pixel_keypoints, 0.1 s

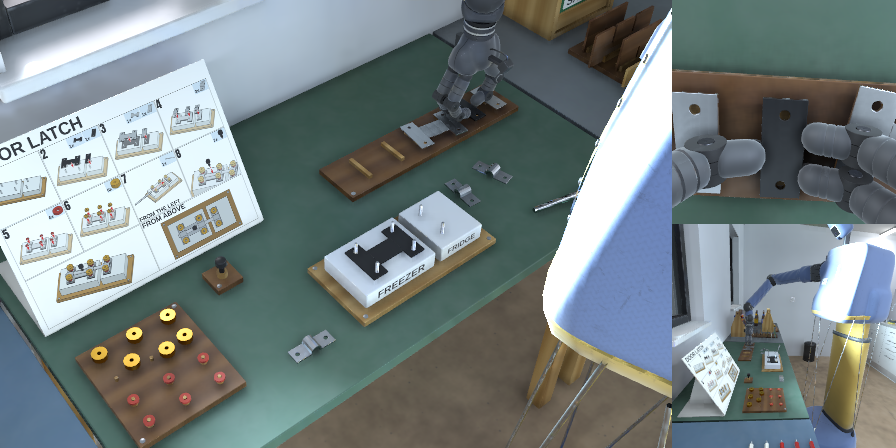R 264 -232 1774, -2 71 71, -78 43 -45, 22, tips 0 -24 159, 15 21 160, -15 21 160. Base. Camera 1111, 1 -71 -71

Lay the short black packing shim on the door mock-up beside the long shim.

R637252500633323498625331502t500508496i500494498m500494498 B500500500
